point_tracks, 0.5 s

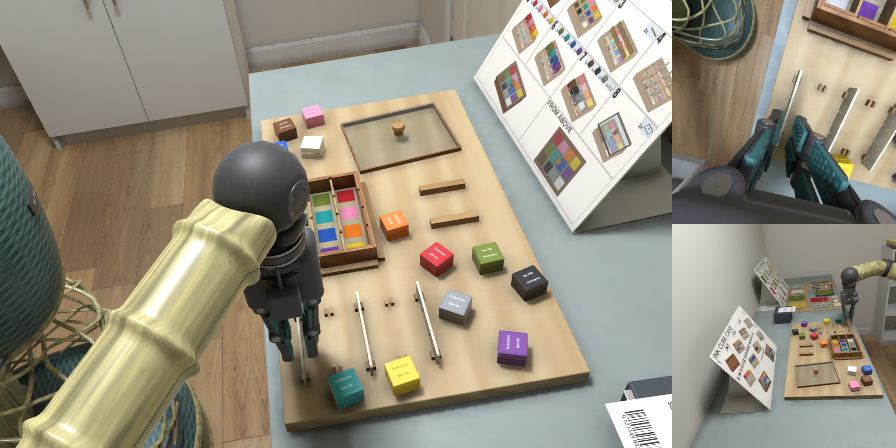R -46 128 741, 10 70 71, 99 -17 3, 16. Camera 691, -10 -70 -71
0: (279.5, 266.2, 0.656)
1: (280.8, 335.1, 0.741)
2: (311.2, 329.9, 0.742)

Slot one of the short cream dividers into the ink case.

0: (282.2, 280.3, 0.673)
1: (283.2, 346.1, 0.758)
2: (312.9, 341.0, 0.759)
